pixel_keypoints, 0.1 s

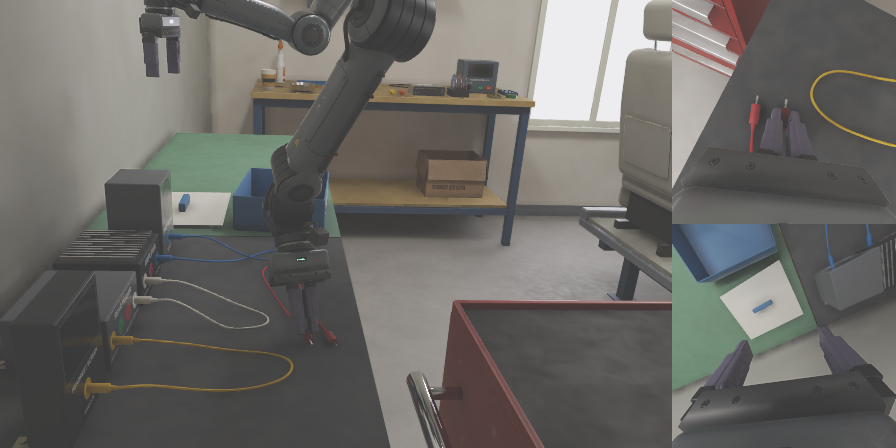R -399 -357 1363, -4 94 33, -20 32 -93, 94. L -49 168 962, 14 97 -21, -95 7 -32, 11. Base. Camera 511, 4 -94 -33

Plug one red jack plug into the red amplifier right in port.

R325188500 L459520501458628502470627496 B500500500
